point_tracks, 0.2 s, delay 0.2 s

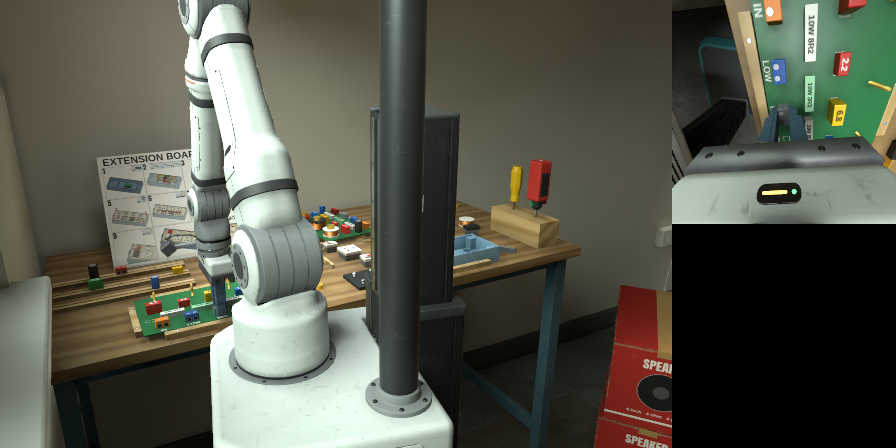R -238 171 1152, 3 95 31, -43 -27 86, 14. Base. Camera 544, -2 -95 -31
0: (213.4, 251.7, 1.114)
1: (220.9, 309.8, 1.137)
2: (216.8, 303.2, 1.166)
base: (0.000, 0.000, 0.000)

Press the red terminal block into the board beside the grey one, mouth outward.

0: (213.4, 251.3, 1.114)
1: (221.9, 310.9, 1.130)
2: (215.8, 301.5, 1.172)
